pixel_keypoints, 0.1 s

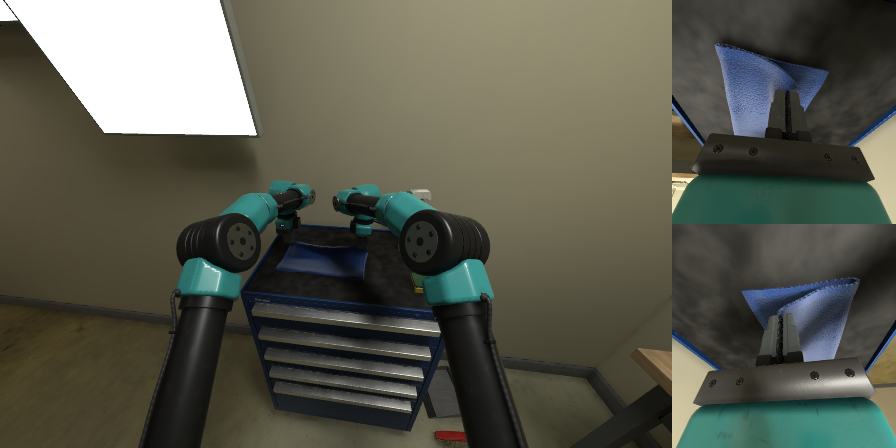R 99 77 832, 0 87 49, -15 49 -86, 4. L -181 58 867, 0 87 49, 16 -48 86, 3. Camera 567, 0 -87 -50

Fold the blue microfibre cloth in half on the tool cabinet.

R527493548525532539525534551 L453485544458521546455528536
